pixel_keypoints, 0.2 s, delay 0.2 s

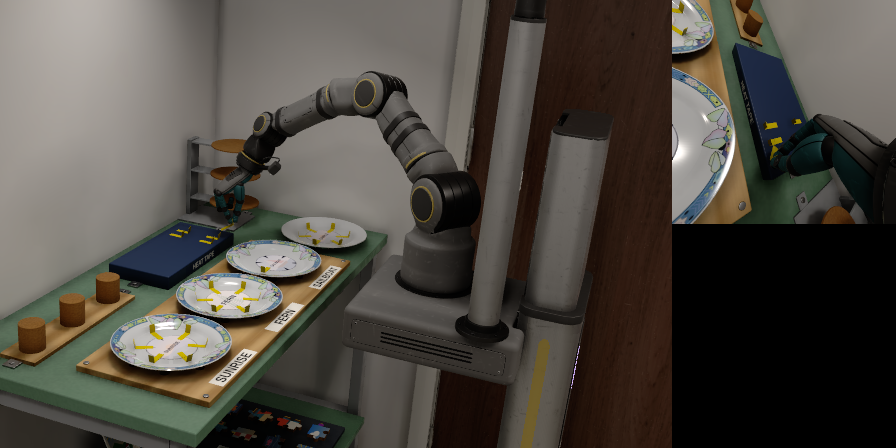R -231 -13 1948, 6 93 37, -97 14 -19, 0, tips 13 35 105, 14 45 106, 5 37 59. Base. Camera 731, 8 -94 -34

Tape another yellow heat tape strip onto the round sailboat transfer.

R442438474446510482441516476t500504499i500496499m500500500
